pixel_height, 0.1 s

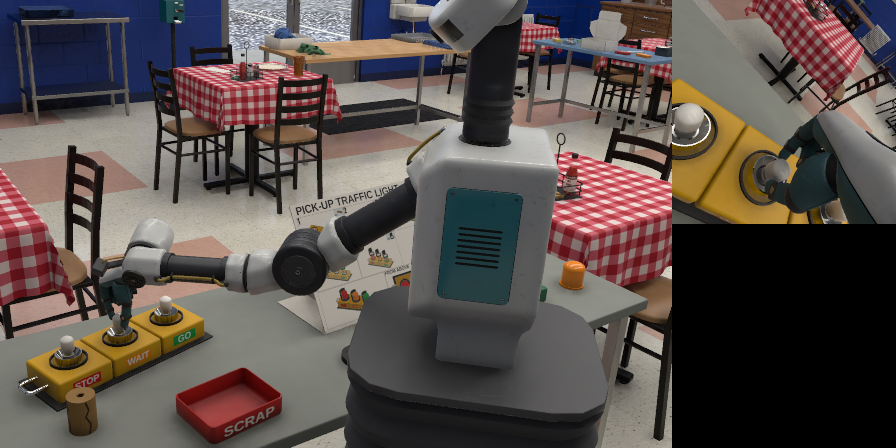R -413 755 1347, 0 100 0, -76 0 65, 16, tips 16 25 125, 15 67 126, 7 45 70, -10 42 62, -21 41 56. Base. Camera 854, 2 37 93, 100 -4 0

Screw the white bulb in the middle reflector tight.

R117316099500500500498t485503500i513497500m500500499r500500500l500500500 B500500500
